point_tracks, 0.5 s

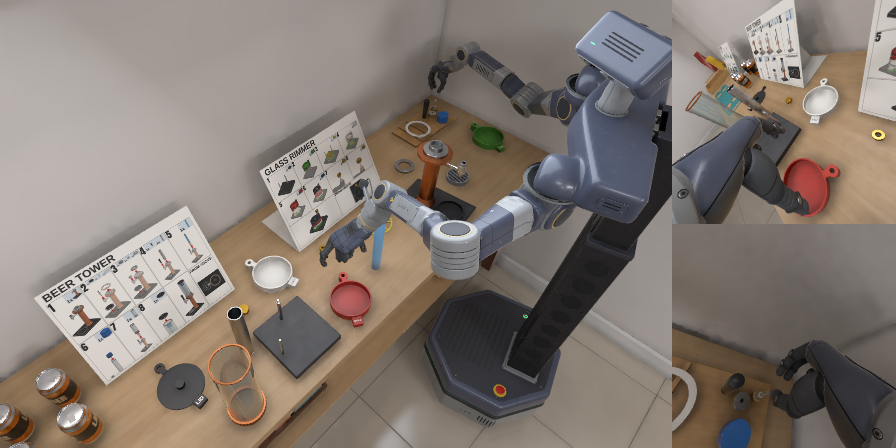R 416 -563 1898, 1 66 75, -50 -65 57, 20, tips 16 30 123, 23 65 125, 6 66 124, -10 40 65, -22 39 59. L 22 86 1278, 0 66 75, 94 -25 22, 96, tips 15 13 123, 24 -105 125, 7 -106 125, -10 -41 66, -22 -39 59. Base. Camera 1196, 0 -65 -76
0: (440.3, 60.4, 1.807)
1: (438.5, 89.6, 1.886)
2: (432.4, 84.8, 1.909)
3: (0.016, 0.030, 0.123)
4: (0.023, 0.065, 0.125)
5: (0.006, 0.066, 0.124)
6: (-0.010, 0.040, 0.065)
7: (-0.022, 0.039, 0.059)
10: (343.4, 225.9, 1.187)
11: (362.1, 248.3, 1.291)
12: (323.1, 259.5, 1.265)
13: (0.015, 0.013, 0.123)
14: (0.024, -0.105, 0.125)
15: (0.007, -0.106, 0.125)
16: (-0.010, -0.041, 0.066)
17: (-0.022, -0.039, 0.059)
base: (0.000, 0.000, 0.000)

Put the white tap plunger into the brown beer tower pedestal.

0: (440.2, 61.6, 1.815)
1: (438.9, 91.0, 1.892)
2: (431.7, 85.3, 1.919)
3: (0.015, 0.025, 0.124)
4: (0.023, 0.068, 0.126)
5: (0.006, 0.068, 0.125)
6: (-0.010, 0.040, 0.066)
7: (-0.021, 0.039, 0.059)
10: (343.4, 226.0, 1.187)
11: (362.1, 248.5, 1.291)
12: (323.1, 259.7, 1.265)
14: (0.024, -0.106, 0.124)
17: (-0.021, -0.039, 0.059)
